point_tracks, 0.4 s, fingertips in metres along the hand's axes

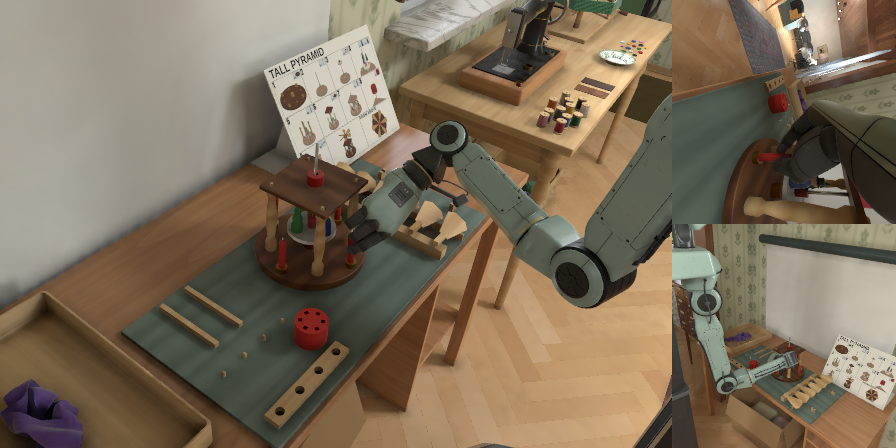R 37 37 1134, -61 51 61, -41 45 -79, 0, tips 18 43 148, 23 69 150, 8 54 75, -14 52 67. Base. Camera 821, 8 -78 -62
0: (395.9, 209.8, 1.061)
1: (356.1, 239.4, 1.142)
2: (352.1, 244.3, 1.126)
3 thumb: (0.018, 0.043, 0.148)
4 index: (0.023, 0.069, 0.150)
5 middle: (0.008, 0.054, 0.075)
6 ring: (-0.014, 0.052, 0.067)
base: (0.000, 0.000, 0.000)

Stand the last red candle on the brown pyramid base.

0: (396.8, 208.4, 1.059)
1: (357.0, 238.0, 1.140)
2: (352.7, 243.4, 1.122)
3 thumb: (0.016, 0.041, 0.148)
4 index: (0.024, 0.072, 0.150)
